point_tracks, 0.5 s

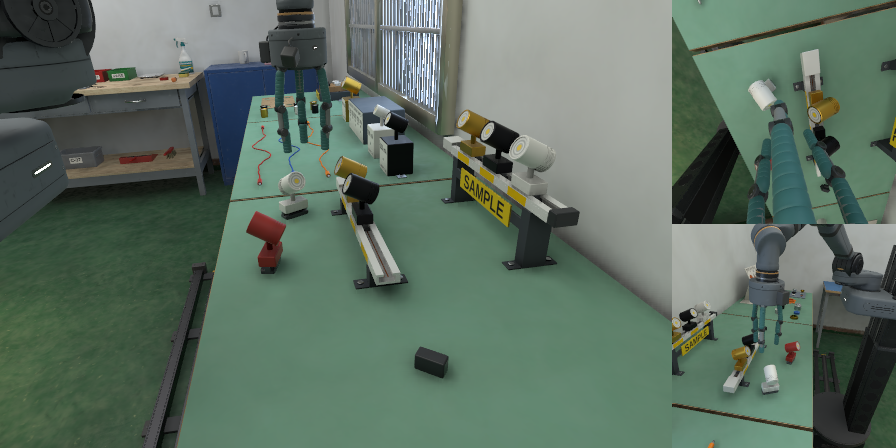R -59 -159 825, 4 90 43, 79 -29 54, 66. Camera 382, -5 -90 -44
0: (299.4, 75.0, 0.774)
1: (285.5, 144.8, 0.802)
2: (322.2, 136.4, 0.848)

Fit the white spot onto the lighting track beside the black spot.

0: (281.4, 82.7, 0.813)
1: (275.7, 150.4, 0.831)
2: (298.4, 139.4, 0.899)
